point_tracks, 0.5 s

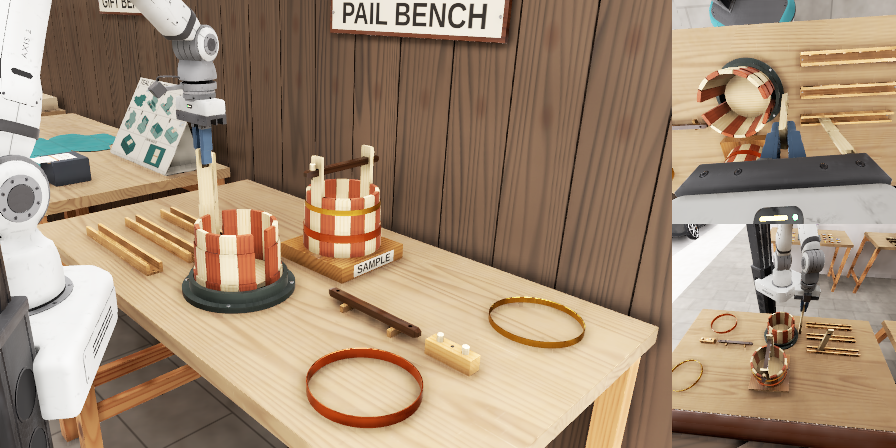R -272 -137 1216, -1 94 35, -71 -25 66, 9. Base. Camera 547, 1 -94 -35
0: (198.5, 97.1, 1.174)
1: (206.7, 157.5, 1.206)
2: (198.8, 155.0, 1.225)
base: (0.000, 0.000, 0.000)

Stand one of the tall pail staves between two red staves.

0: (202.7, 101.4, 1.162)
1: (209.5, 161.8, 1.197)
2: (204.3, 160.0, 1.210)
